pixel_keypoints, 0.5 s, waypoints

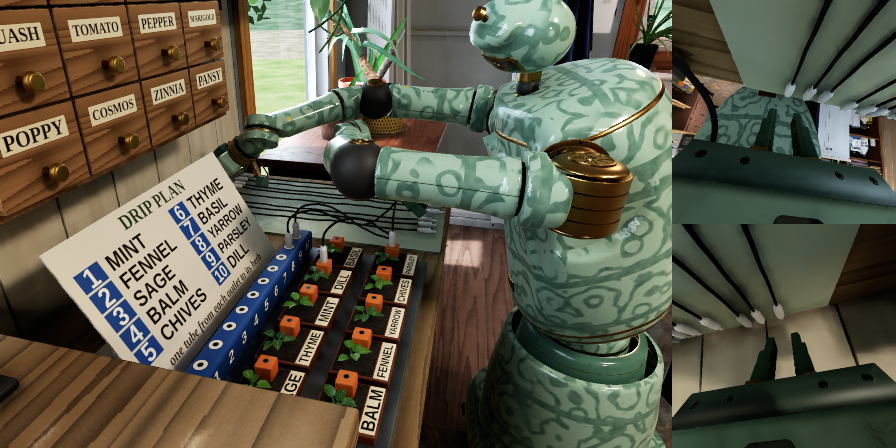R -310 -92 1155, -70 54 47, -26 42 -87, 22. L 182 -34 1031, 72 69 12, 27 -43 86, 21. Base. Camera 463, -1 -90 -44

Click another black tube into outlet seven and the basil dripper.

R402403503376442502368452502 L545422503584474503582486503 B500500500
